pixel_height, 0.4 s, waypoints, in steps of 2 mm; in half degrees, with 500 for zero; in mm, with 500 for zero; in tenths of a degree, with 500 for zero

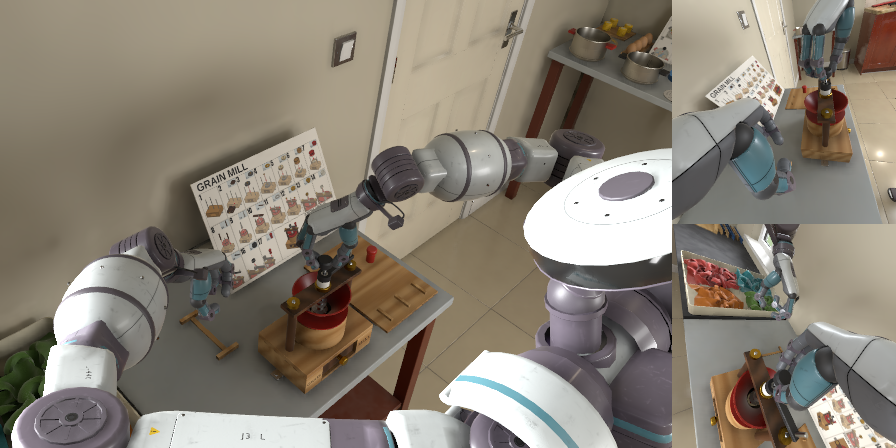R 78 938 979, 0 100 1, -100 0 2, 24, tips 22 36 153, 34 81 154, 8 80 154. L -129 988 878, 29 95 -8, -27 0 -96, 14, tips 24 -34 133, 26 -83 135, 9 -54 93. Base. Camera 1992, 7 65 76, 99 -11 0

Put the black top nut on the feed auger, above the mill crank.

R326259526500500500484t501518495i499489497m500491497 L219303502500500500501t500500500i500500500m500500500 B500500500
